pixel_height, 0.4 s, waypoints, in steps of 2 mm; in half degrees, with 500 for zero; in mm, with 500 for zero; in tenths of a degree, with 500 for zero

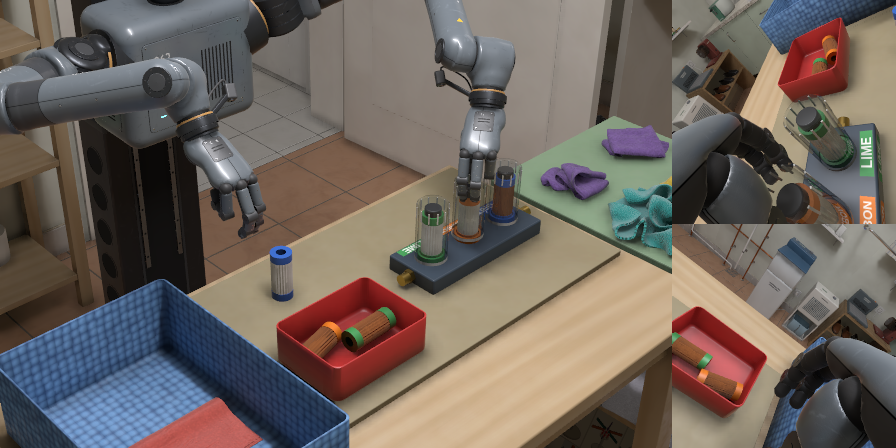R -158 912 1442, 0 100 -1, 65 0 -76, 48, tips 17 14 123, 26 79 125, 6 79 125, -13 40 67. L 230 1006 1695, 0 100 1, 18 -1 98, 50, tips 18 -13 124, 27 -80 125, 6 -79 125, -14 -43 56. Base. Camera 1990, 0 54 84, 100 1 0

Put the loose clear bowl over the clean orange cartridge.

R235217539500500500499t500500500i500501500m500500500r500500499 L470184491501588500485t500478496i499512498m500513497r500500500 B500500500
